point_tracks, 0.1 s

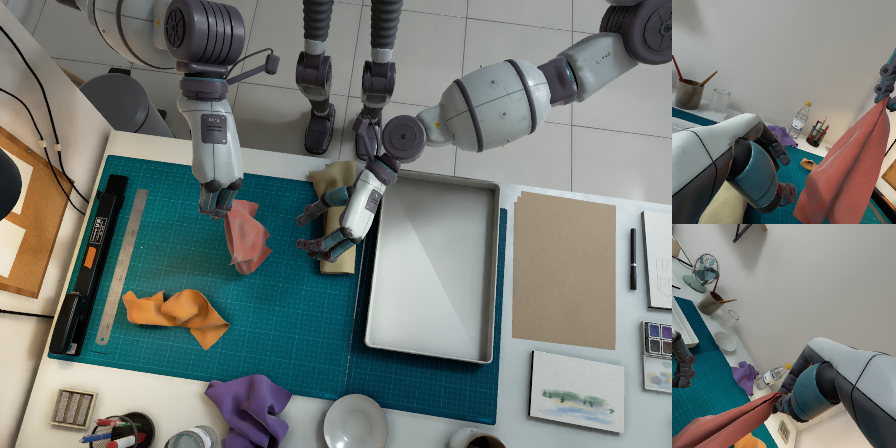R -189 -29 771, -27 61 75, 23 79 -56, 0, tips 19 50 153, 25 68 155, 9 56 78. L -56 15 952, -83 32 45, -12 -90 42, 30, tips 21 -33 153, 30 -83 155, 6 -83 154. Base. Camera 1038, 1 -29 -96
0: (221.2, 148.6, 0.681)
1: (212.6, 199.3, 0.776)
2: (213.8, 209.3, 0.765)
3: (0.019, 0.050, 0.153)
4: (0.025, 0.068, 0.155)
5: (0.009, 0.056, 0.078)
10: (359.3, 209.7, 0.898)
11: (304.5, 219.1, 0.963)
12: (307.0, 242.6, 0.942)
13: (0.021, -0.033, 0.153)
14: (0.030, -0.083, 0.155)
15: (0.006, -0.083, 0.154)
base: (0.000, 0.000, 0.000)

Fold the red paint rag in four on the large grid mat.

0: (221.1, 148.6, 0.681)
1: (212.6, 199.3, 0.776)
2: (213.8, 209.3, 0.765)
3: (0.022, 0.063, 0.149)
4: (0.027, 0.055, 0.151)
10: (359.3, 209.8, 0.898)
11: (304.5, 219.0, 0.963)
12: (307.0, 242.6, 0.942)
13: (0.021, -0.034, 0.153)
14: (0.030, -0.083, 0.154)
